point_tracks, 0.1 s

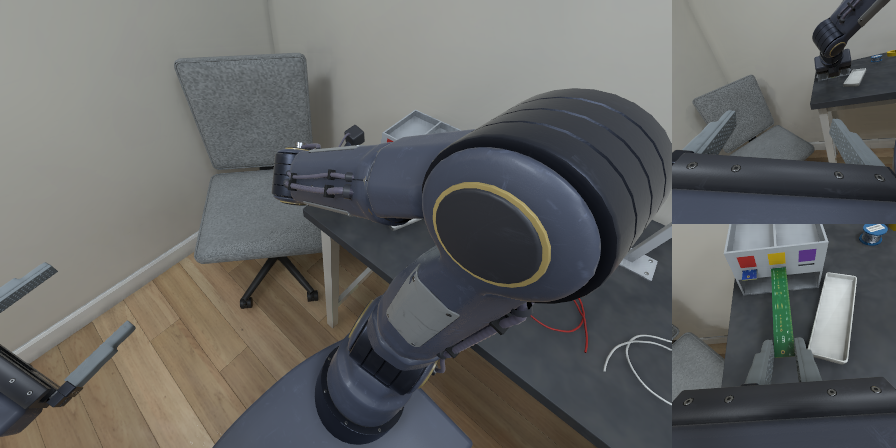R 62 -77 610, 53 -4 85, 72 55 -43, 24. L -307 96 351, 47 -65 60, 81 59 1, 110. Camera 1308, 0 -61 -79
0: (334.0, 181.7, 0.509)
1: (356.7, 181.2, 0.620)
2: (372.5, 191.5, 0.601)
10: (-41.6, 403.5, 0.279)
11: (125.5, 333.5, 0.352)
12: (37.7, 270.6, 0.351)

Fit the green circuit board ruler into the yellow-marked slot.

0: (335.6, 180.6, 0.511)
1: (362.2, 183.0, 0.617)
2: (369.4, 187.7, 0.609)
10: (-41.6, 403.6, 0.279)
11: (125.5, 333.5, 0.352)
12: (37.6, 270.6, 0.351)
